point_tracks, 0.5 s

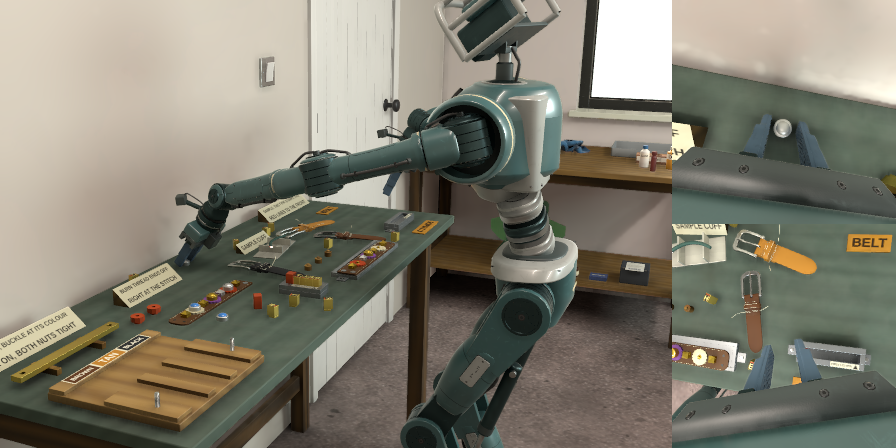R 144 -96 2253, -43 87 26, 8 -25 96, 30. L -371 84 1998, -53 71 47, 43 -25 87, 36. Base. Camera 632, 0 -96 -27
0: (406.1, 150.1, 2.222)
1: (386.7, 190.4, 2.229)
2: (386.9, 186.6, 2.277)
10: (206.5, 222.5, 1.942)
11: (191.1, 254.0, 2.022)
12: (177.7, 260.4, 1.973)
base: (0.000, 0.000, 0.000)

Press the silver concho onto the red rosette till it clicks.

0: (406.1, 150.2, 2.222)
1: (386.6, 190.5, 2.229)
2: (386.9, 186.7, 2.277)
10: (206.6, 222.7, 1.942)
11: (186.9, 256.2, 2.007)
12: (182.1, 258.5, 1.989)
